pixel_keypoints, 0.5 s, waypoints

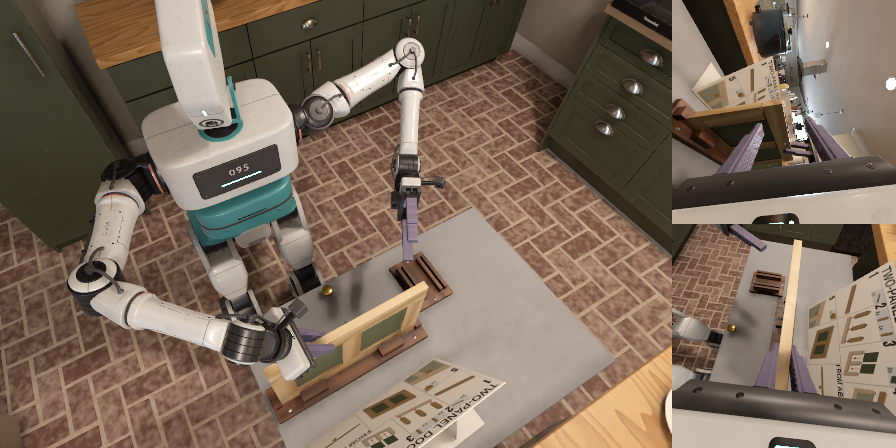R -24 255 922, 49 24 84, 49 72 -49, 19. L 177 56 1031, -6 83 -56, -2 -56 -83, 78. Base. Camera 1171, -2 -56 -83

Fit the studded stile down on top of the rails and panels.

R456677507486672501490684511 L572472498576518498571548499 B500500500
